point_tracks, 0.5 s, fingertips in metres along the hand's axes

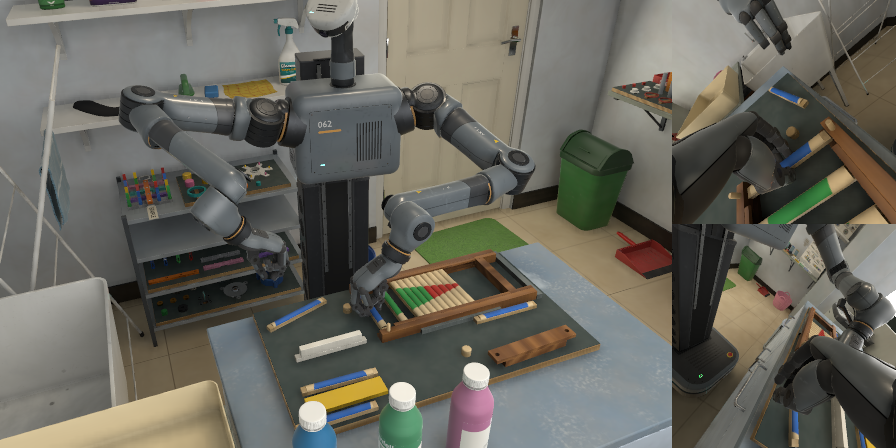R -153 110 1301, 2 86 51, 93 -20 30, 4, tips 17 37 124, 24 57 125, 6 57 125, -13 40 67. L 78 185 1292, 9 86 51, 93 -26 27, 13, tips 16 -31 124, 25 -61 125, 6 -61 125, -14 -43 56. Base. Camera 1748, -2 -86 -52
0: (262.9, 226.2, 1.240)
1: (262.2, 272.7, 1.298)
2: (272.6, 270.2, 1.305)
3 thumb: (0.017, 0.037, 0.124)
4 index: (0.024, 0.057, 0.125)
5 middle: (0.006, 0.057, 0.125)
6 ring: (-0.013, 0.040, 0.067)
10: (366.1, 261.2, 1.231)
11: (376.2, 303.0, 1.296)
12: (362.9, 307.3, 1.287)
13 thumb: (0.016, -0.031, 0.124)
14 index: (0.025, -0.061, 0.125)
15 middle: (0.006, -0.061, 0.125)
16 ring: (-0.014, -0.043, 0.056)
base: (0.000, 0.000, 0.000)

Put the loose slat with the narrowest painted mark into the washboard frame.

0: (262.8, 226.4, 1.239)
1: (262.2, 272.8, 1.297)
2: (272.4, 270.4, 1.305)
4 index: (0.024, 0.058, 0.125)
10: (359.0, 262.5, 1.221)
11: (383.7, 295.5, 1.293)
12: (367.6, 304.7, 1.288)
13 thumb: (0.016, -0.026, 0.124)
14 index: (0.025, -0.066, 0.125)
15 middle: (0.006, -0.065, 0.125)
16 ring: (-0.014, -0.042, 0.059)
